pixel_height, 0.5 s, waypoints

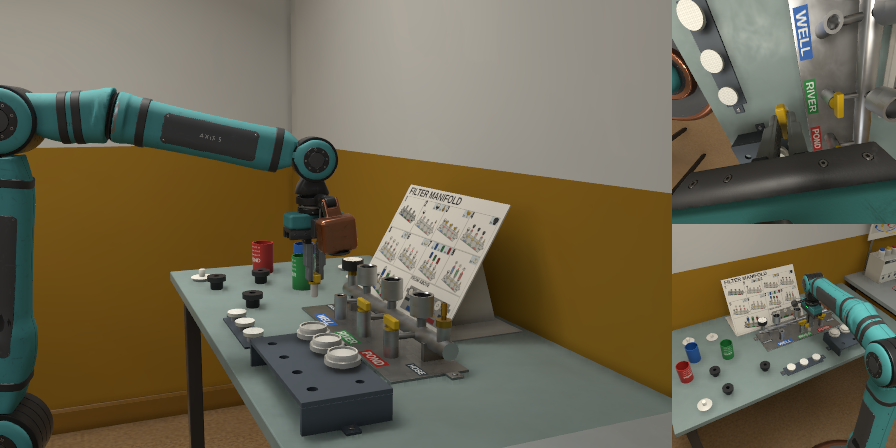R -43 309 1286, 0 100 -1, 93 1 37, 11. Camera 439, 0 16 99, 100 0 0

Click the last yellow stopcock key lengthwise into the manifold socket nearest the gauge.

R337263123501501500490
